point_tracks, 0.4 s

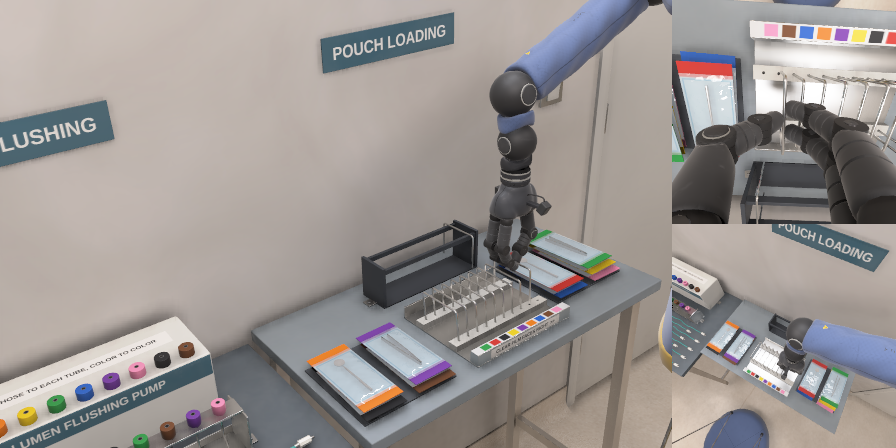R 378 73 1485, 7 90 43, -82 30 -48, 0, tips 0 -12 176, 15 10 178, -15 11 178. Base. Camera 859, -6 -90 -44
0: (513.0, 206.1, 1.433)
1: (514.0, 255.3, 1.490)
2: (507.4, 258.3, 1.480)
3: (0.000, -0.012, 0.176)
4: (0.015, 0.010, 0.178)
5: (-0.015, 0.011, 0.178)
base: (0.000, 0.000, 0.000)

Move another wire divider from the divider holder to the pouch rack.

0: (514.1, 205.6, 1.442)
1: (514.4, 255.0, 1.498)
2: (507.8, 257.7, 1.488)
3: (0.000, -0.004, 0.173)
4: (0.015, 0.004, 0.176)
5: (-0.015, 0.004, 0.175)
